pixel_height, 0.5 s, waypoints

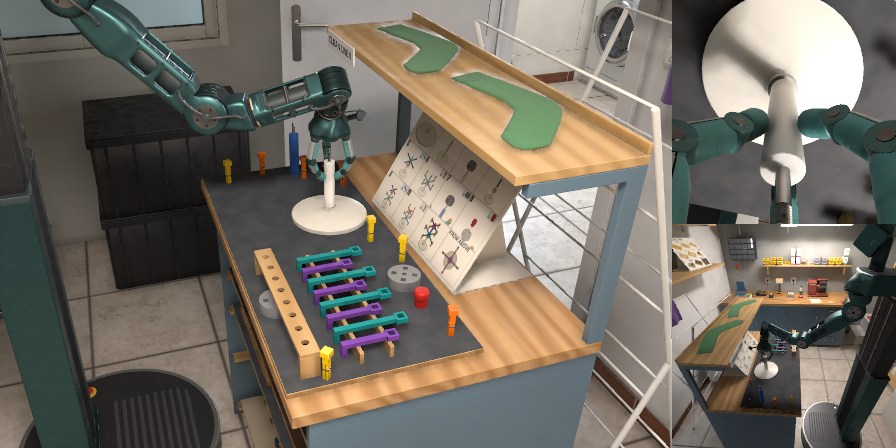R -10 704 1435, 1 100 0, 14 0 -99, 24, tips 0 -21 152, 17 10 151, -18 10 152. Base. Camera 834, 0 51 86, 100 -1 0

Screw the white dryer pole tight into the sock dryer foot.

R329171131500531500482t500505498i494497497m507496496 B500500500
